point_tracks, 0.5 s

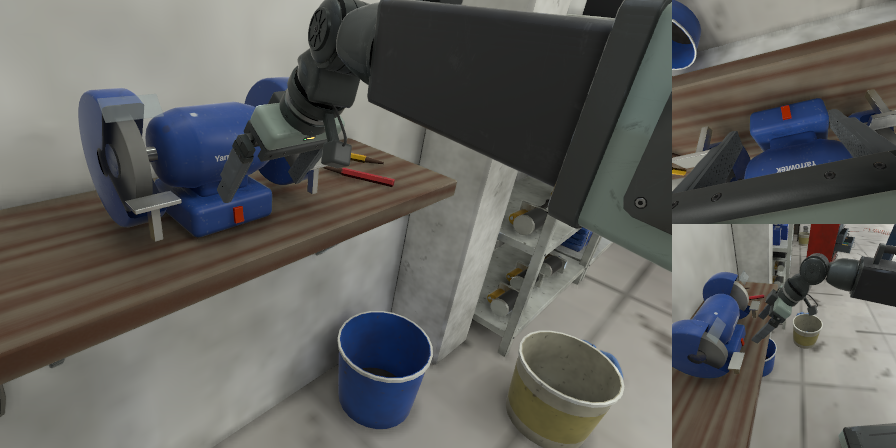R -104 -61 611, -46 48 75, -73 28 -62, 110. Camera 1297, 9 -87 -48
0: (295.5, 126.4, 0.521)
1: (298.4, 171.4, 0.651)
2: (222.3, 190.9, 0.570)

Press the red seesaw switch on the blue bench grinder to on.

0: (295.0, 169.5, 0.546)
1: (297.3, 203.5, 0.677)
2: (224.3, 226.5, 0.596)
